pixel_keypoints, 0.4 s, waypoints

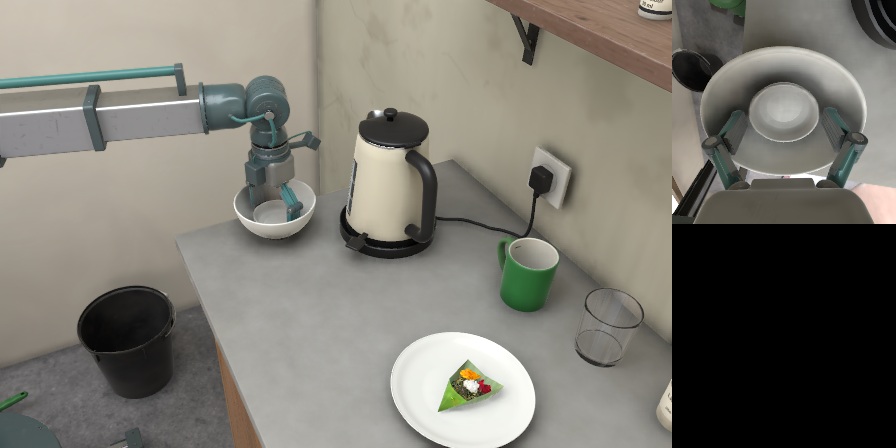R -113 -18 1151, 0 79 62, 70 44 -56, 92. Base. Camera 732, 0 -79 -62

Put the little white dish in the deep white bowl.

R426338448411410453451448450
